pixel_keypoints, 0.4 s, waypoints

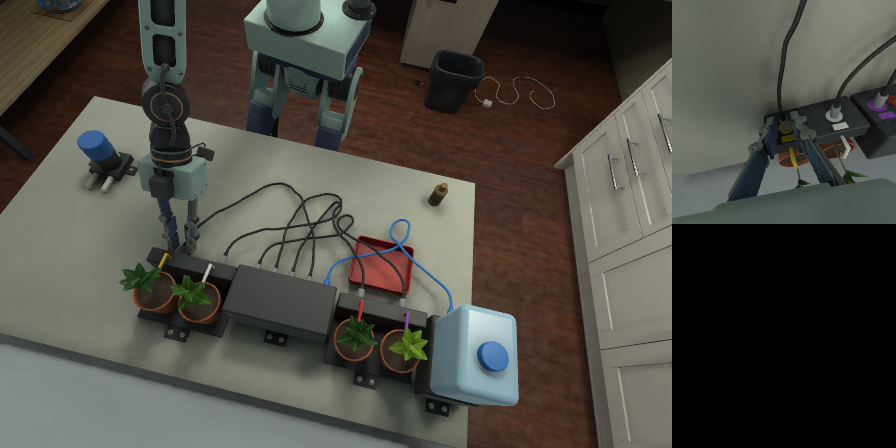R -312 36 678, -16 82 55, 98 21 -2, 25. Base. Camera 703, 8 -45 -89

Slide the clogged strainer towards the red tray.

R340445493337520494356526494 B500500500
